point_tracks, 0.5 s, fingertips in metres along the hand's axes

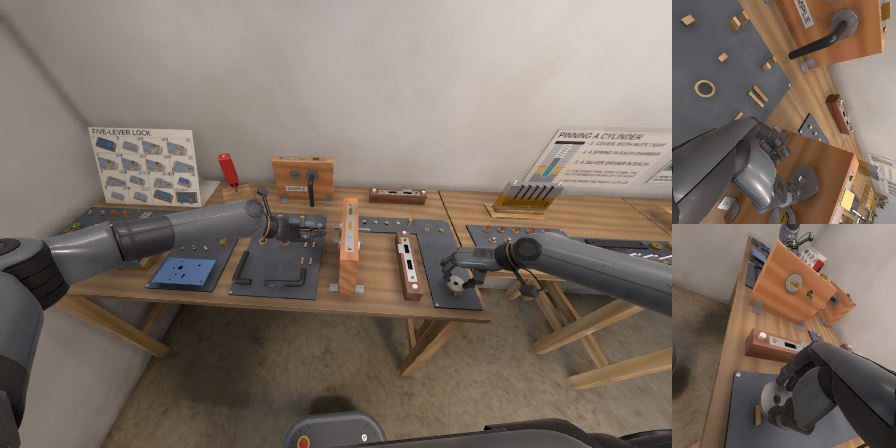R 338 156 628, 0 71 71, -81 -42 41, 31, tips 16 21 124, 25 67 125, 6 69 125, -13 42 57. L -47 11 680, 100 2 -1, 0 -25 -97, 37, tips 17 -20 123, 26 -74 124, 6 -73 125, -13 -40 67. Base. Camera 613, 0 -70 -71
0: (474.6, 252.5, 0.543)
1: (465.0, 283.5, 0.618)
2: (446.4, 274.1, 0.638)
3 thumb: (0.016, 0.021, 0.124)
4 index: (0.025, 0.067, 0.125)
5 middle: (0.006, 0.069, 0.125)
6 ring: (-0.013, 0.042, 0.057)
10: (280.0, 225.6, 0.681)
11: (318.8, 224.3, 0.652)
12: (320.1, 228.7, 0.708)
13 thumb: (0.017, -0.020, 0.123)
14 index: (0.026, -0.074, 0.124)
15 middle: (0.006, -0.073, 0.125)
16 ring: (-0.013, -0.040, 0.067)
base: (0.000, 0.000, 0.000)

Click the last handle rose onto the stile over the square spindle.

0: (476.2, 239.7, 0.552)
1: (456.5, 275.2, 0.616)
2: (444.5, 266.9, 0.632)
3 thumb: (0.019, 0.040, 0.120)
4 index: (0.024, 0.058, 0.122)
5 middle: (0.006, 0.061, 0.122)
6 ring: (-0.013, 0.043, 0.056)
10: (280.0, 225.7, 0.681)
11: (318.7, 224.3, 0.652)
12: (320.1, 228.8, 0.708)
13 thumb: (0.017, -0.019, 0.124)
15 middle: (0.006, -0.073, 0.124)
16 ring: (-0.013, -0.041, 0.066)
